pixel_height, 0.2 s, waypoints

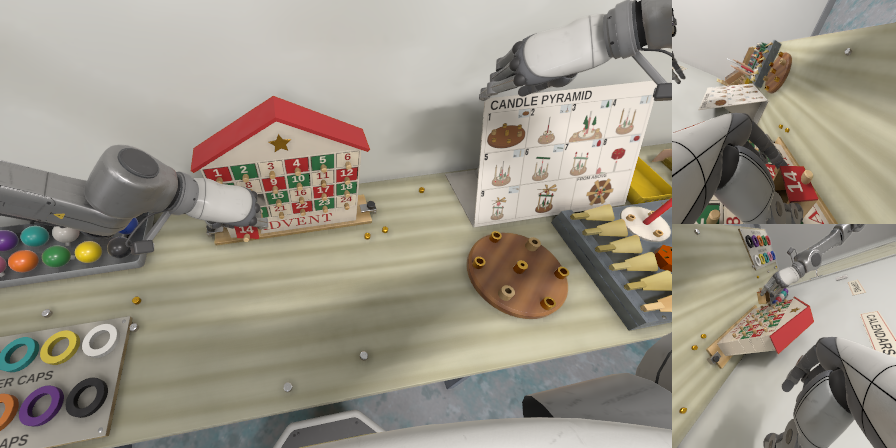R 287 308 506, -8 80 60, -99 -1 -12, 34, tips 13 16 134, 16 85 135, 6 47 80, -11 43 71. L -175 511 381, -1 91 41, -100 0 -1, 25, tips 14 -22 134, 17 -77 135, 7 -49 67, -11 -47 60. Base. Camera 660, 0 80 60, 100 0 0

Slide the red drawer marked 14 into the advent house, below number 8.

R505092352t500500500i500499500m500500499r500500500 L249220152500499500485t501485498i501514497m500500500r500501500 B500500500
